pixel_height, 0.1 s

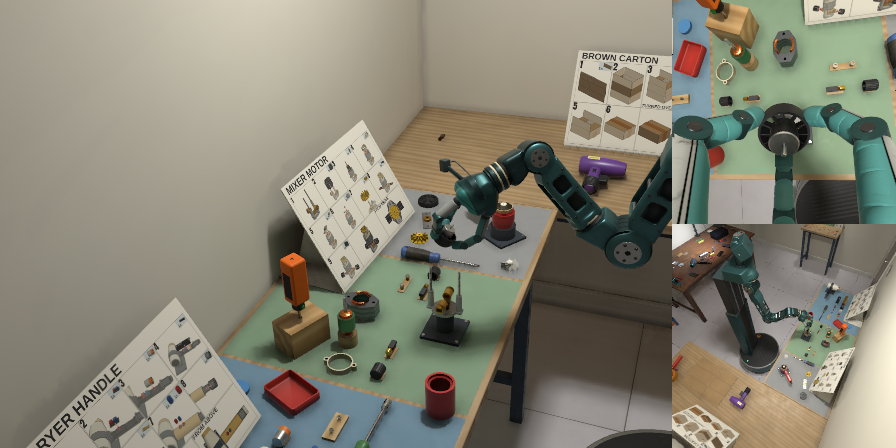R 165 889 1399, -54 84 10, 76 43 50, 42, tips 0 -29 152, 25 15 152, -25 14 152. Base. Camera 1134, -4 52 85, 100 8 0

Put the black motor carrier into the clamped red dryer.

R455220244502513510485t500512495i482490492m516491493 B500500500
